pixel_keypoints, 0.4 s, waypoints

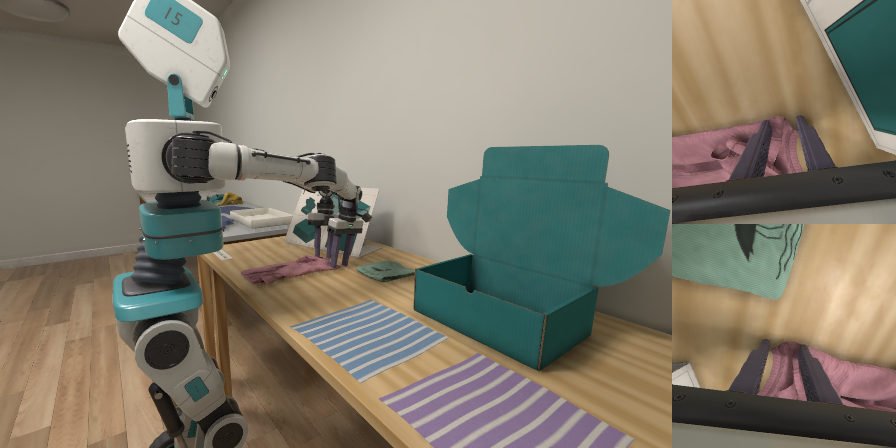R 12 143 1247, -16 96 21, -76 2 -65, 44. L -50 124 1345, -5 100 4, 88 3 47, 39. Base. Camera 405, 0 -98 -20

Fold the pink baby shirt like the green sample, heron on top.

R507512499507558496496559501 L488500500491546497481545502
